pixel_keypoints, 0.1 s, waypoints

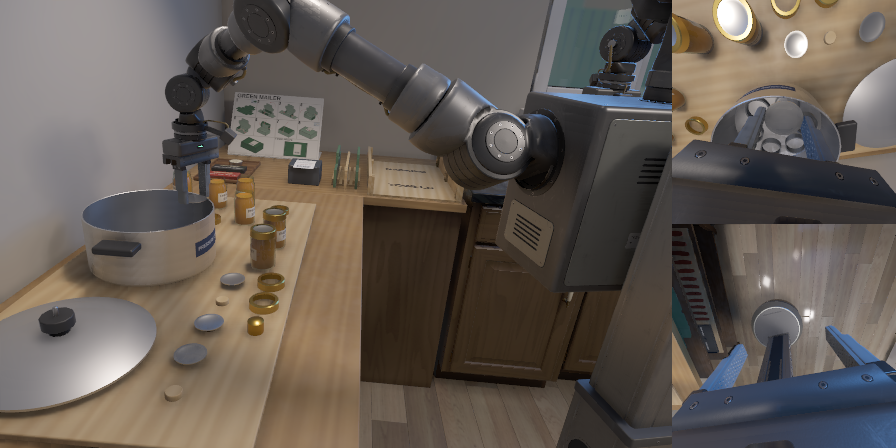R 592 -182 1015, -7 92 38, 99 0 17, 110. L -300 -62 947, -6 93 37, -46 30 -84, 50. Base. Camera 508, 7 -93 -37

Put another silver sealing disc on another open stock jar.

R773297500732378500783380500 L364352596356434600376427585 B500500500
